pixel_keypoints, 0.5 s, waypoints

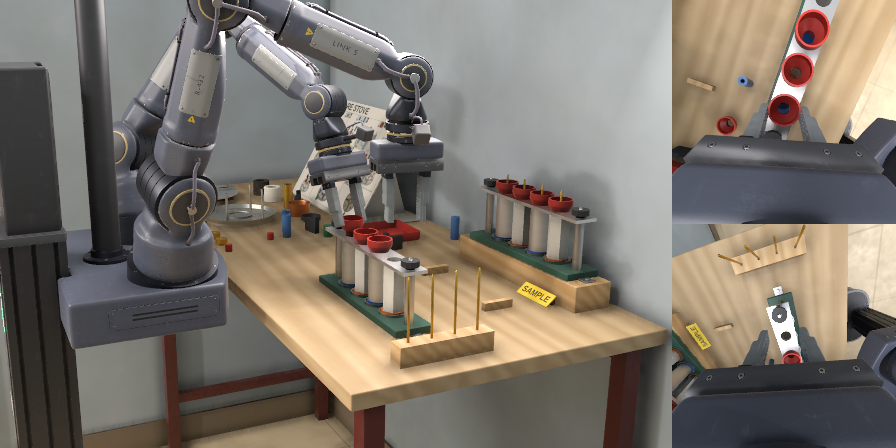R 113 -17 1388, 0 97 26, -97 7 -25, 44. L 26 -11 1601, 22 98 -1, -77 16 -62, 44. Base. Camera 549, 0 -97 -26

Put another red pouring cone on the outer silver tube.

L499408502502504504523497501 B500500500
